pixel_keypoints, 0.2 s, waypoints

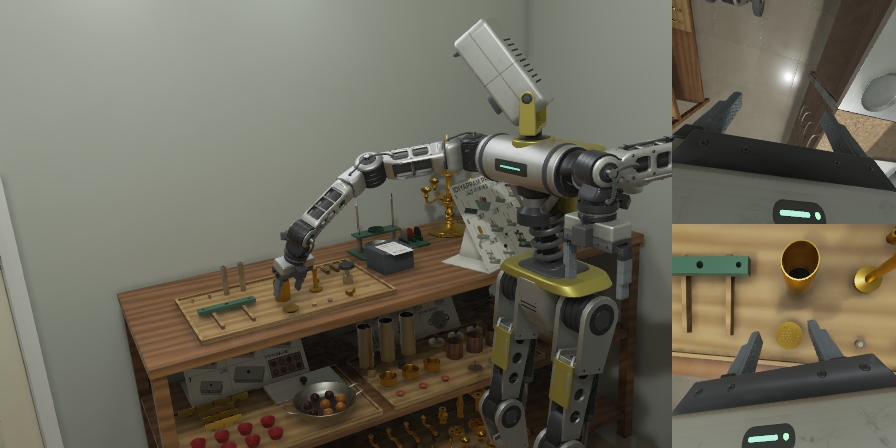R -139 188 1899, -22 78 59, 77 -24 60, 64. L 470 105 1197, 9 96 28, 43 22 -88, 110. Base. Camera 774, -9 -96 -28

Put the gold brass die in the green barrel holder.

R460561503440614503464601503 L758490500
